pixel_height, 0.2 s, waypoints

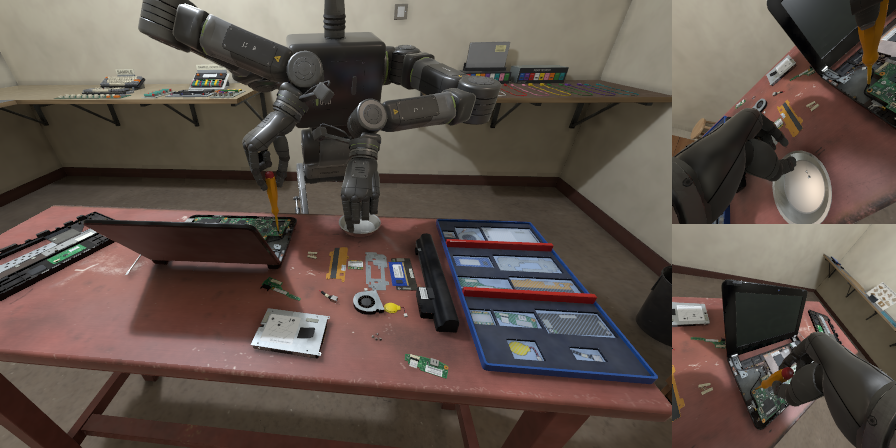R -141 258 564, -1 99 -11, -85 -6 -52, 8, tips 15 30 124, 15 60 126, 7 45 63, -10 43 56, -22 41 51. L 28 355 559, 0 100 0, 19 0 98, 9, tips 15 -30 125, 15 -64 126, 6 -43 75, -10 -40 66, -21 -39 60. Base. Camera 399, -1 54 84, 100 2 0

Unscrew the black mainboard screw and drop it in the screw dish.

R270181141501557501492t501509498i502490497m500500500r500499501l500500500 L351222043500500500501t500500500i500500500m500500500r500501499l500500499 B500500500
